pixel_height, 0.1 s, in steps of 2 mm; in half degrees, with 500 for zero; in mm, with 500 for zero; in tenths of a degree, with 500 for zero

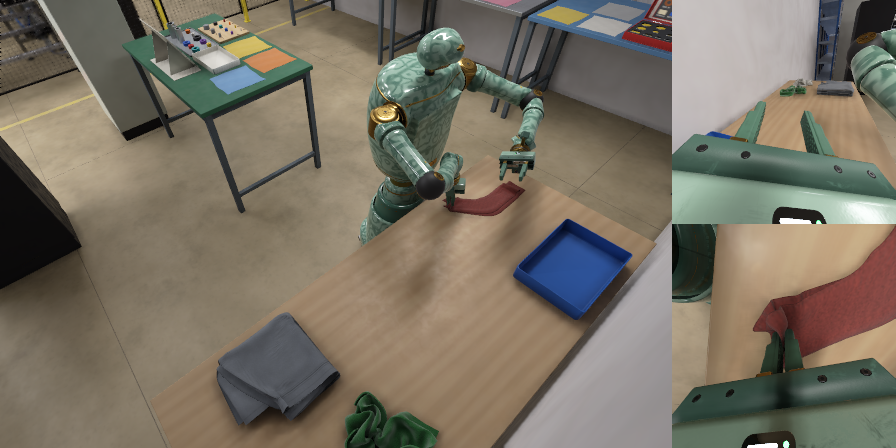R 413 1159 1113, 14 99 -6, 94 -15 -29, 5. L 547 895 970, -48 0 -88, -84 29 46, 50. Base. Camera 1975, -5 75 66, 100 6 0

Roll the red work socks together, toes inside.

R450203406500500500501 L510176540 B500500500
